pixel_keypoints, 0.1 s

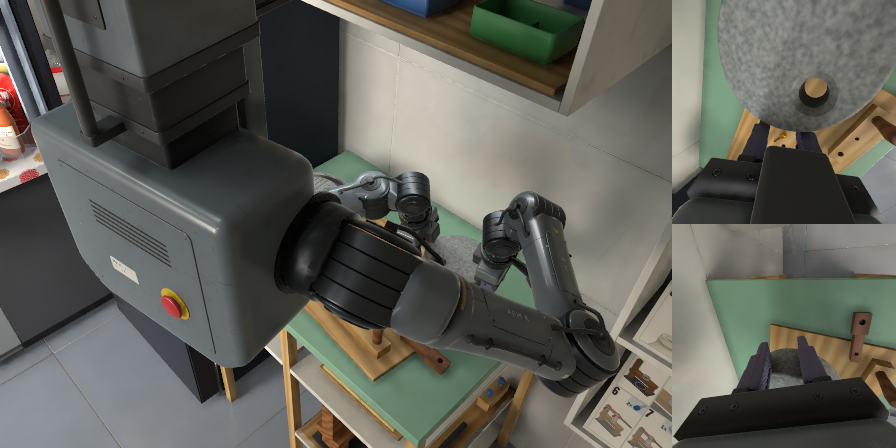R 334 126 1257, 14 52 84, -57 74 -36, 38. L 193 58 1332, 20 57 80, -56 74 -38, 39. Base. Camera 1125, 1 -74 -67

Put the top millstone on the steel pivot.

R655539502652562503641590505 L584490490586550490597524487
